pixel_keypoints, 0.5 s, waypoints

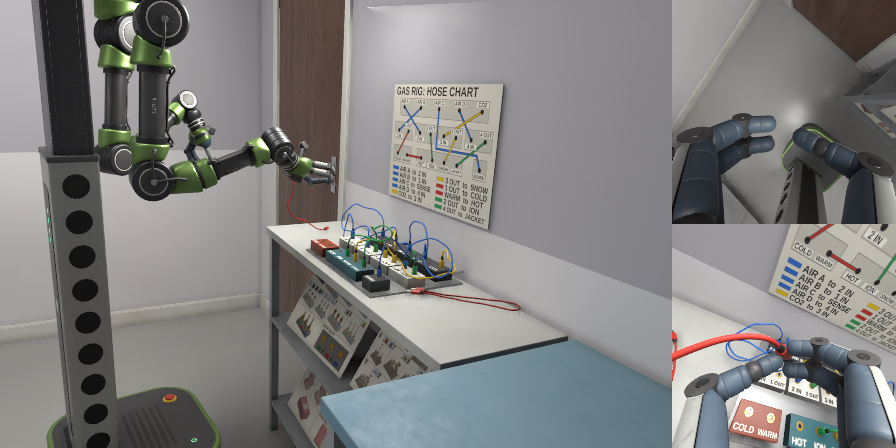R -15 -133 1600, 83 30 47, 54 -27 -80, 1, tips 0 -10 129, 12 11 132, -12 5 129. L -506 -219 1948, -12 83 55, 86 37 -36, 16, tips 0 17 130, 12 -16 131, -12 -16 130. Base. Camera 1334, 3 -97 -24

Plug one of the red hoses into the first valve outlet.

R479425493505462488507463492t500502499i500492495m500500499 L364367500369415499360408501t500500500i500501500m500501500 B500500500
